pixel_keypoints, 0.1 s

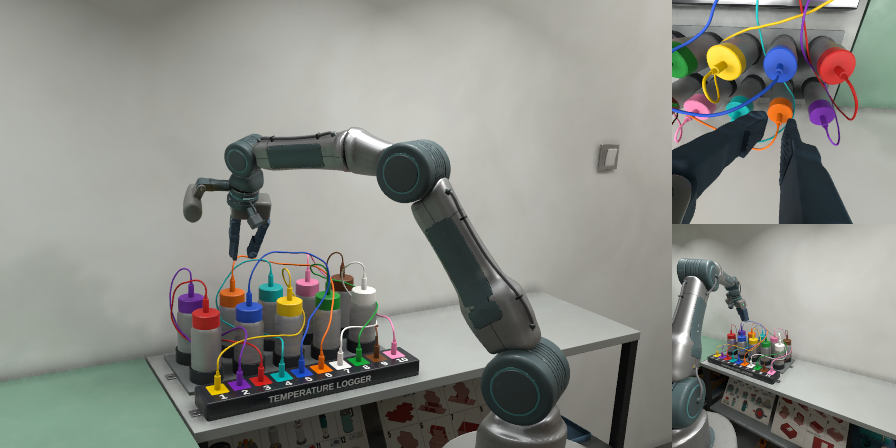R -223 64 1544, -17 83 53, -97 -3 -26, 22. Base. Camera 691, 3 -97 -22

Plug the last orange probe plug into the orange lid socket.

R416455470419525472401525471 B500500500
